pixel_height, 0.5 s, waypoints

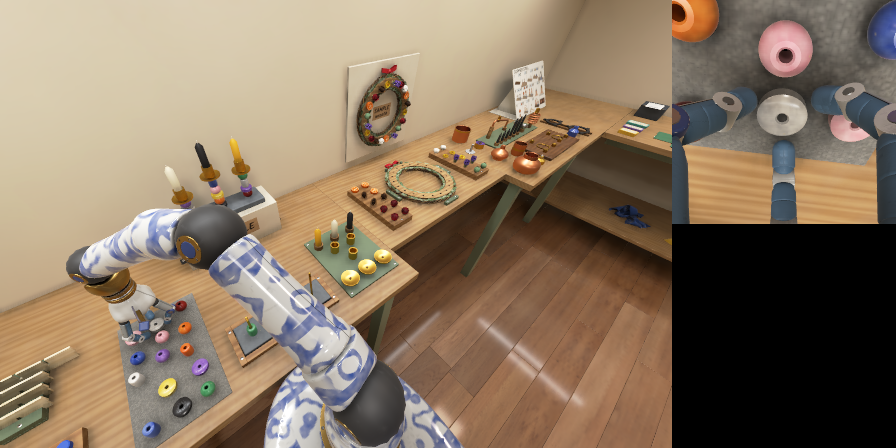R -477 660 315, -1 100 0, -96 -1 -29, 44, tips 0 -29 146, 26 15 146, -26 15 147. Base. Camera 683, 0 69 72, 100 0 0

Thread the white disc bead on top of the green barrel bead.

R154323020500500500491t500504500i496498500m505498500 B500500500
